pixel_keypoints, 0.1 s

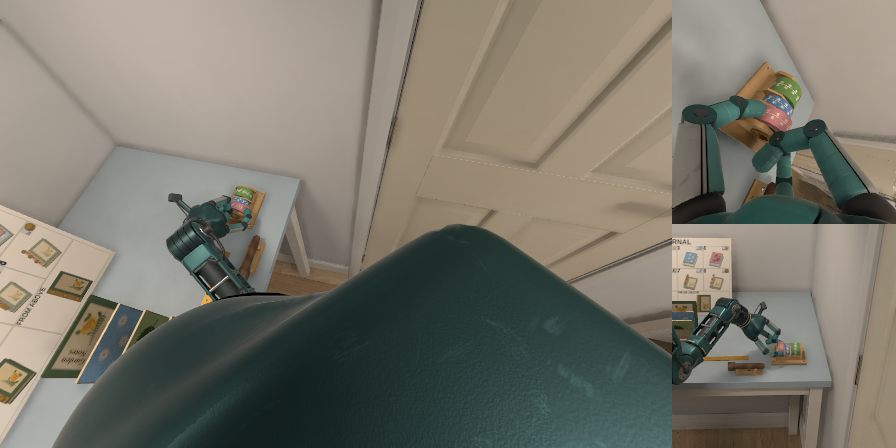R -267 -53 784, 31 -44 84, 88 -19 -43, 42, tips 0 -33 144, -19 -11 99, -28 16 153. Base. Camera 728, 0 -46 -89

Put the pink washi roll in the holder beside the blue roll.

R369499500391474503409465498t500490502i500500500m491505499 B500500500
